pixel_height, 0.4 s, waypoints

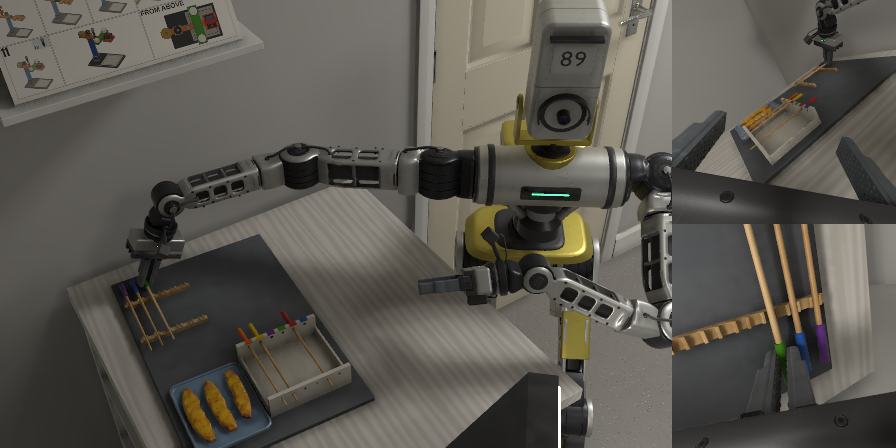R -466 1221 1337, -36 91 -18, -81 -41 -42, 8. L 125 1092 1154, -99 12 0, 7 64 77, 110. Base. Camera 1258, -3 63 78, 100 4 0

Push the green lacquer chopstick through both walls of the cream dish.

R167267069505500489492 L424285166 B500500500
